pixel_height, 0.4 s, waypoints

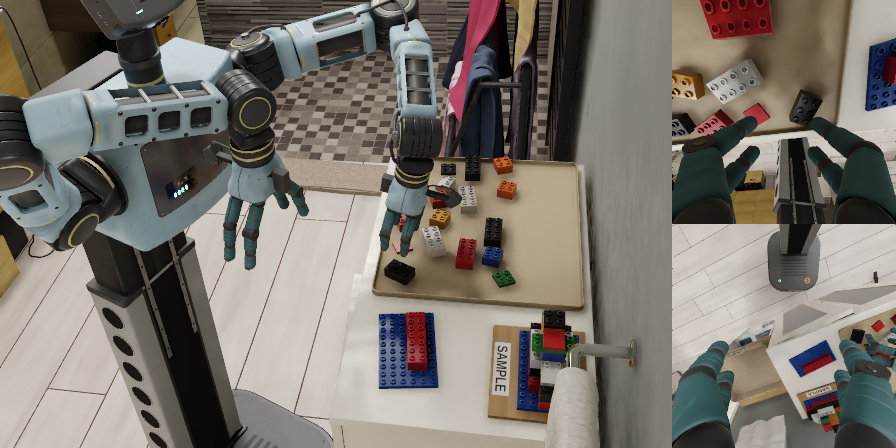R -166 777 919, 0 100 0, 55 0 83, 112, tips 19 -66 131, 19 66 131, -19 66 131, -19 -66 131. L 35 984 1127, -17 98 6, -33 0 -94, 54, tips 18 35 131, 19 -35 131, -19 -35 131, -19 35 131. Base. Camera 1062, -5 64 76, 100 8 0

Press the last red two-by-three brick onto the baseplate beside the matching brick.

R266229285500500500500 L394202066501438509501t500500500i500500500m500500500r500500500 B500500500
